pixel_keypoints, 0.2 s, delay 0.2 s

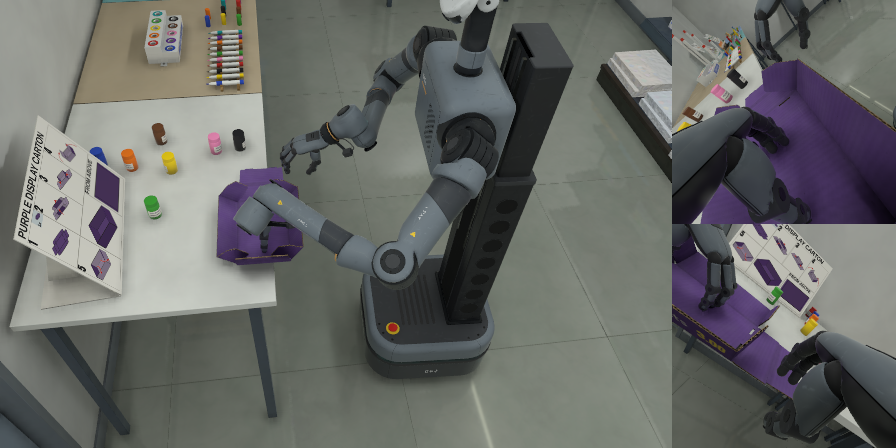R -110 -162 1637, -26 64 73, -96 -11 -25, 46, tips 17 15 123, 26 78 125, 6 78 124, -15 79 121. L -198 28 1513, -3 64 77, 13 76 -63, 73, tips 17 0 123, 27 -89 125, 6 -91 124, -17 -91 121. Base. Camera 1989, 2 -65 -76

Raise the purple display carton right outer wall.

R500399534496444533473435529t500500500i500500500m500500500r500500500 L424478504428538508427501503t499497501i500499500m500500500r500500500 B500500500
